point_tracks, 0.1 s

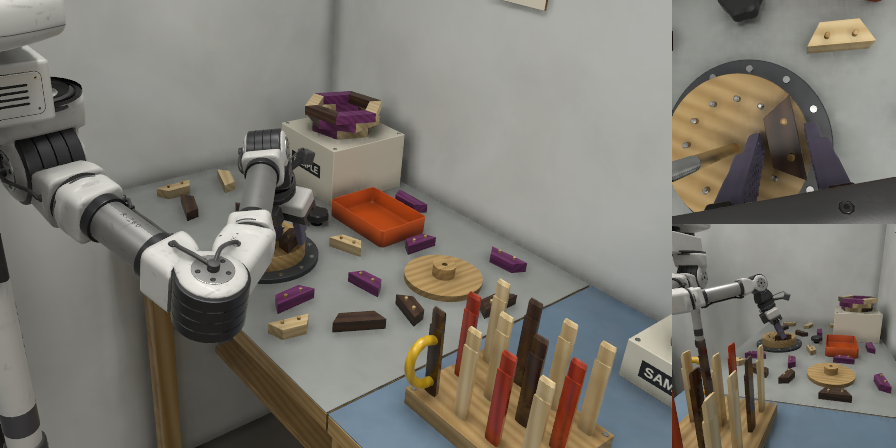R -86 19 1369, 12 62 77, 92 22 -32, 37. Base. Camera 1587, 5 -88 -47
0: (277.1, 190.8, 1.276)
1: (274.9, 229.8, 1.378)
2: (302.8, 236.9, 1.359)
base: (0.000, 0.000, 0.000)

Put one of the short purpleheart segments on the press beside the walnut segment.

0: (283.9, 176.4, 1.268)
1: (282.3, 216.7, 1.370)
2: (310.0, 224.1, 1.350)
